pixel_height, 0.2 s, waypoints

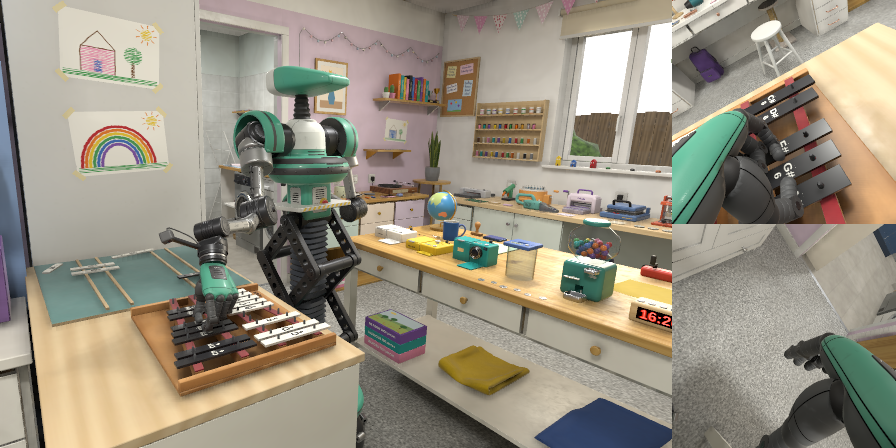R -193 379 2002, 27 96 -5, -74 24 63, 96, tips 15 -12 123, 21 106 124, 4 106 125, -13 107 122, -28 104 102. L -269 403 827, -20 97 -14, -58 0 82, 11, tips 18 -28 107, 18 -63 109, 7 -45 62, -10 -43 56, -22 -41 51. Base. Camera 442, 1 20 98, 100 -3 0

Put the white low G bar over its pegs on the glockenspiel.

R292215064t500500500 L201327040500500500505t499502499i499495499m500501506r500502506l500502505 B500500500
